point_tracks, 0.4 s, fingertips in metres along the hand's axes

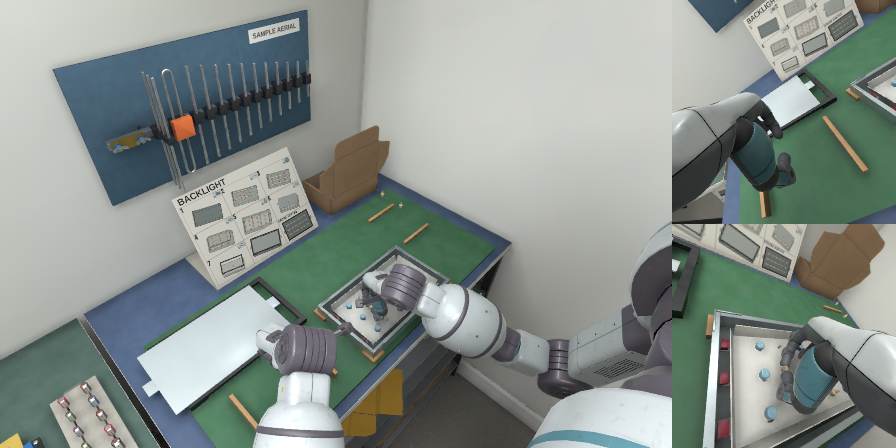R 103 236 1134, -2 76 65, -19 -64 74, 0, tips 22 43 131, 31 69 134, 9 56 79. L -118 315 906, -1 75 66, 71 47 -53, 16, tips 24 -33 133, 26 -84 135, 8 -55 93. Base. Camera 1783, 1 -76 -65
0: (375.6, 279.2, 1.056)
1: (373.0, 311.1, 1.126)
2: (371.1, 305.3, 1.141)
3 thumb: (0.022, 0.043, 0.131)
4 index: (0.031, 0.069, 0.134)
5 middle: (0.009, 0.056, 0.079)
10: (277.1, 334.4, 0.827)
11: (286.9, 370.8, 0.897)
12: (276.5, 360.1, 0.916)
13 thumb: (0.024, -0.033, 0.133)
14 index: (0.026, -0.084, 0.135)
15 middle: (0.008, -0.055, 0.093)
base: (0.000, 0.000, 0.000)

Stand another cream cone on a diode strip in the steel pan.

0: (375.2, 279.4, 1.058)
1: (372.9, 311.7, 1.127)
2: (370.8, 305.3, 1.144)
3 thumb: (0.024, 0.040, 0.131)
4 index: (0.028, 0.071, 0.133)
10: (276.8, 334.5, 0.828)
11: (286.7, 370.8, 0.897)
12: (276.3, 360.2, 0.916)
14 index: (0.025, -0.083, 0.135)
15 middle: (0.008, -0.054, 0.093)
